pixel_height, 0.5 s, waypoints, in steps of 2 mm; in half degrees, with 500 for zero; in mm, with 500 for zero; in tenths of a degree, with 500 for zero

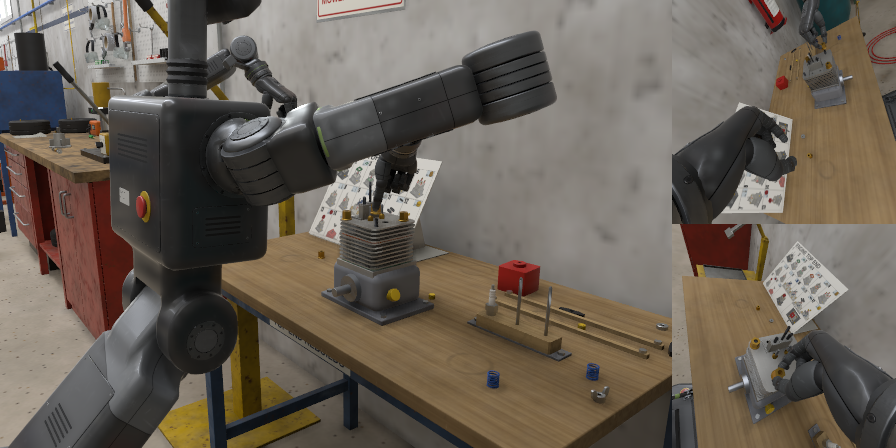R 81 237 1112, -26 97 4, 15 0 99, 4, tips 16 33 124, 17 59 126, 7 45 63, -10 43 56, -22 42 51. L -145 121 1462, 0 100 0, -92 0 40, 14, tips 16 -27 124, 15 -68 125, 6 -44 74, -10 -41 66, -22 -39 60. Base. Camera 1233, 0 24 97, 100 1 0

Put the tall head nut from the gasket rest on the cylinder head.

R377202498500500500496t502517495i502483494m500500500r500500500l501500500 L279130556500500500499t500500500i500500500m500501499r500500500l500500500 B500500500
